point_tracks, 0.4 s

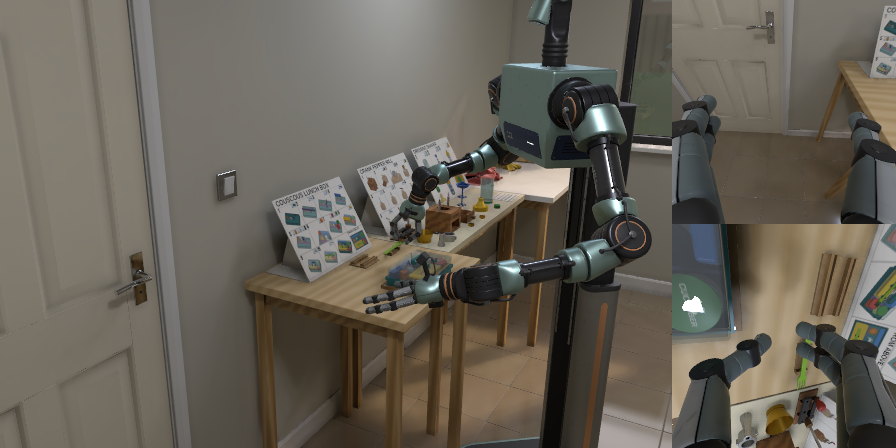R 234 48 2185, -28 85 45, -87 -42 26, 24, tips 0 -21 145, 12 20 146, -12 20 147. L 114 161 1412, -82 17 55, 51 -23 83, 126, tips 0 75 145, 12 -74 147, -12 -74 147. Base. Camera 1661, -1 -95 -30
0: (412.5, 207.5, 2.131)
1: (406.8, 239.3, 2.179)
2: (395.6, 234.0, 2.191)
3: (0.000, -0.021, 0.145)
4: (0.012, 0.020, 0.146)
5: (-0.012, 0.020, 0.147)
10: (432.4, 287.5, 1.345)
11: (398.6, 283.6, 1.472)
12: (370.1, 304.2, 1.351)
13: (0.000, 0.075, 0.145)
14: (0.012, -0.074, 0.147)
15: (-0.012, -0.074, 0.147)
base: (0.000, 0.000, 0.000)

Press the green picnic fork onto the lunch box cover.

0: (400.6, 205.1, 2.243)
1: (399.1, 236.1, 2.288)
2: (388.4, 232.1, 2.303)
4: (0.012, 0.019, 0.146)
10: (432.3, 287.8, 1.345)
11: (398.4, 283.8, 1.472)
12: (369.9, 304.4, 1.351)
